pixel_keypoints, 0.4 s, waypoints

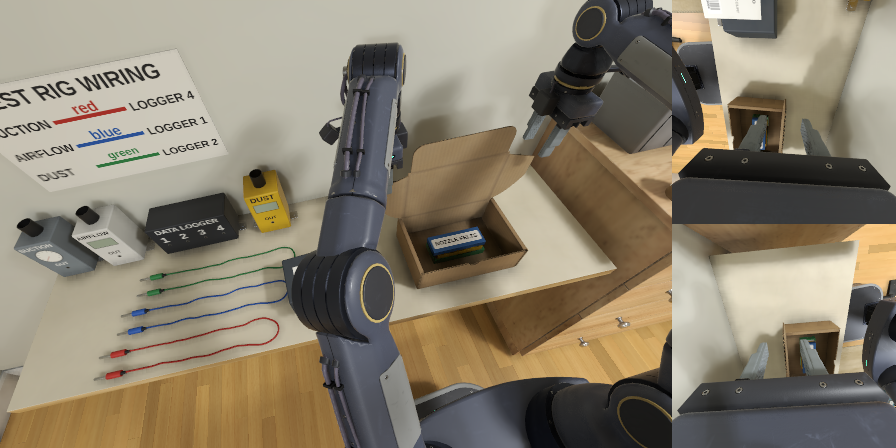R 411 -167 631, 5 59 80, 20 78 -59, 46. L 93 -92 623, 15 57 81, -20 -78 59, 49. Base. Camera 692, -10 -58 -81

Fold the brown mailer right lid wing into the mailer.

R716331572681394551694415572 L544388564543440542550464567 B500500500
